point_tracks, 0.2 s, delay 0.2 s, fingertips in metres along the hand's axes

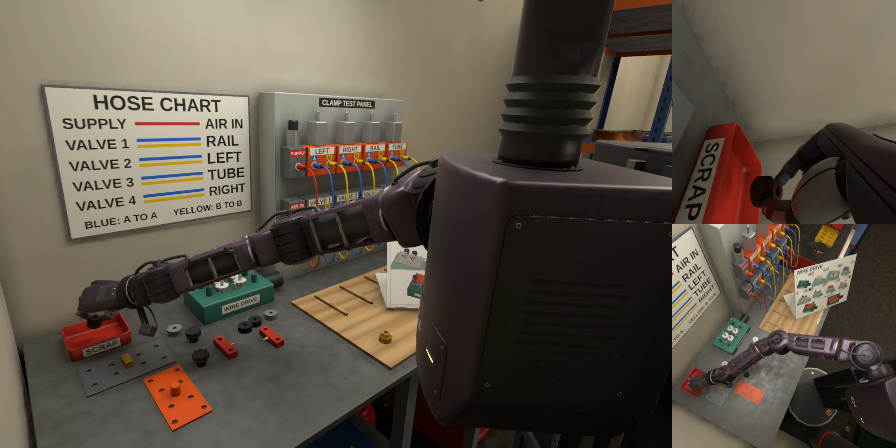R -490 189 772, -51 52 69, -86 -23 -46, 6, tips 13 27 104, 13 53 105, 5 37 54, -8 35 49, -18 35 44. Base. Camera 497, 4 -95 -30
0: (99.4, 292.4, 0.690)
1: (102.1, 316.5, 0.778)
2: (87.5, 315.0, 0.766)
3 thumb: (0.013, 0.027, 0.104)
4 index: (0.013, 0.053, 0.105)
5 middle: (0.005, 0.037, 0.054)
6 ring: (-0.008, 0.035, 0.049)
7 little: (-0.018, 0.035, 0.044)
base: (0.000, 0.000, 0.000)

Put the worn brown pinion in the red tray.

0: (99.8, 294.6, 0.691)
1: (101.0, 317.8, 0.778)
2: (89.8, 316.6, 0.769)
3 thumb: (0.013, 0.033, 0.103)
4 index: (0.014, 0.047, 0.103)
5 middle: (0.005, 0.037, 0.055)
6 ring: (-0.008, 0.035, 0.048)
